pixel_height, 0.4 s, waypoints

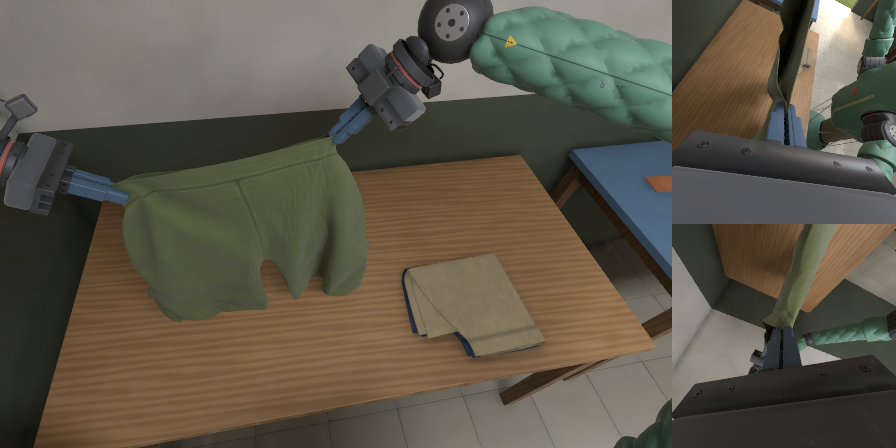R 17 354 447, -65 76 -7, 56 41 -72, 2. L -319 423 374, 80 59 15, 25 -9 -96, 3. Base. Camera 913, 3 79 61, 100 -3 0

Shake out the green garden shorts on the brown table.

R346139556477524496498 L107177529505505508497 B500500500
